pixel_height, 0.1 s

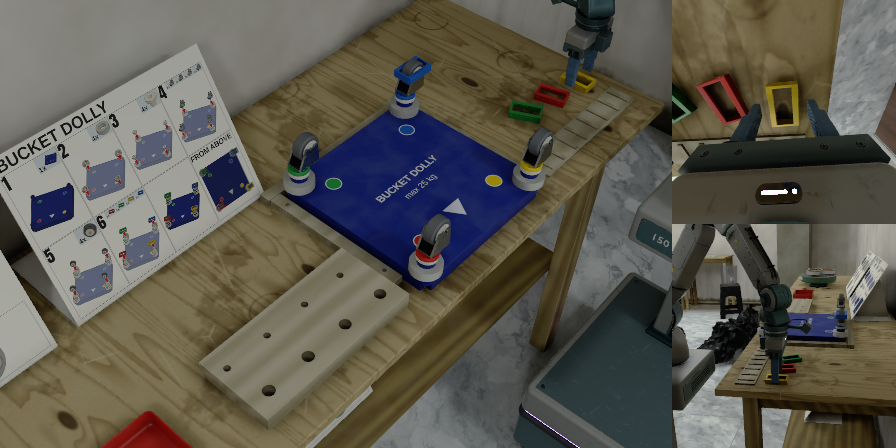R 520 1172 1569, 1 100 0, 66 0 75, 61. Base. Camera 1200, 1 72 69, 100 -1 0

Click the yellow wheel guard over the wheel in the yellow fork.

R577076016500500500500 B500500500
